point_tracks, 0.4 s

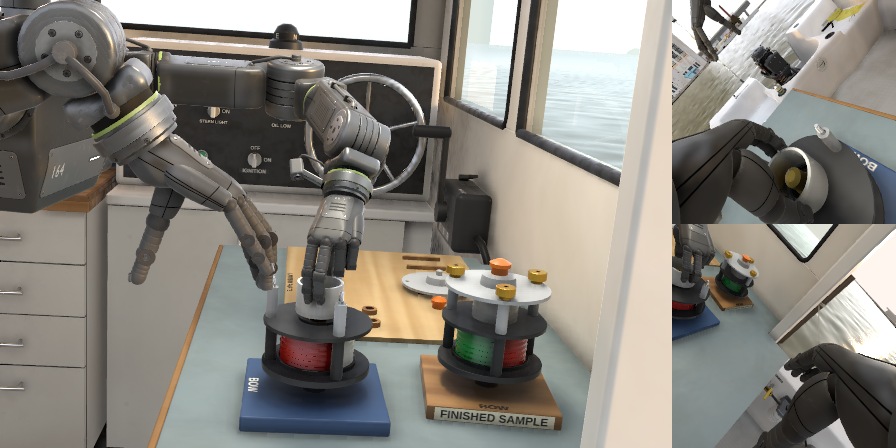R -111 40 670, -7 97 23, 97 1 24, 81, tips 13 -10 103, 18 89 104, 3 90 105, -11 90 102, -24 88 86. L -19 80 1024, -8 97 23, 21 -21 96, 54, tips 13 -4 105, 20 -71 106, 5 -71 105, -9 -35 47, -18 -36 43. Base. Camera 467, 7 -97 -23
0: (204.6, 125.2, 0.642)
1: (136.6, 271.4, 0.658)
2: (260.8, 271.4, 0.682)
3: (0.013, -0.010, 0.103)
4: (0.018, 0.089, 0.104)
5: (0.003, 0.090, 0.105)
6: (-0.011, 0.090, 0.102)
7: (-0.024, 0.088, 0.086)
10: (327.3, 192.8, 0.996)
11: (326.1, 278.5, 1.059)
12: (312.7, 295.4, 0.988)
13: (0.013, -0.004, 0.105)
14: (0.020, -0.071, 0.106)
15: (0.005, -0.071, 0.105)
16: (-0.009, -0.035, 0.047)
17: (-0.018, -0.036, 0.043)
base: (0.000, 0.000, 0.000)

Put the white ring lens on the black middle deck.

0: (204.7, 124.6, 0.642)
1: (136.8, 271.0, 0.658)
2: (261.0, 270.9, 0.682)
10: (326.3, 200.1, 0.997)
11: (324.0, 286.8, 1.054)
12: (313.3, 300.8, 0.997)
13: (0.013, -0.013, 0.105)
14: (0.019, -0.066, 0.105)
15: (0.005, -0.065, 0.104)
17: (-0.018, -0.035, 0.043)
